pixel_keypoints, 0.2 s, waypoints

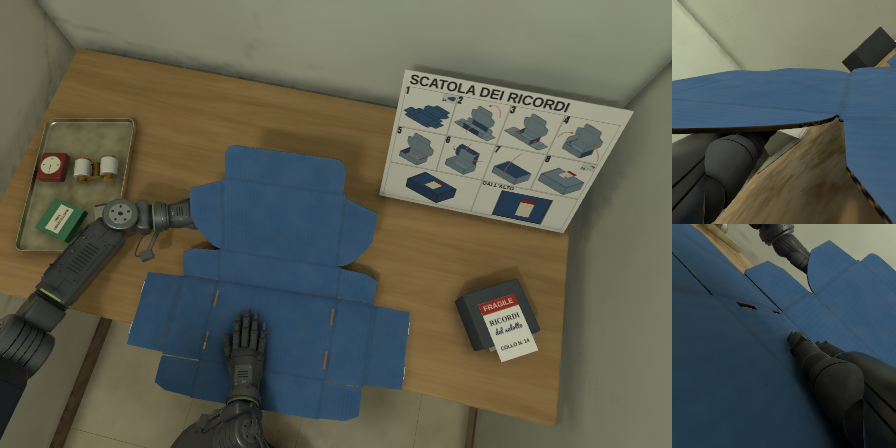R -194 278 1002, -1 -7 100, -4 -100 -7, 27, tips 47 87 62, 22 123 78, 3 132 82, -16 124 79, -34 104 71. L -255 -1 1027, 57 18 80, -80 34 49, 24, tips 44 -88 63, 22 -121 81, 3 -129 86, -15 -122 82, -34 -103 72. Base. Camera 1769, -1 -33 -94

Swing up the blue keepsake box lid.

R400720507411701506411680508t499499502i501495506m502495506r502496506l500499499 L340481497382502495392493497t502499498i500500500m500501501r500500500l500501500 B500500500
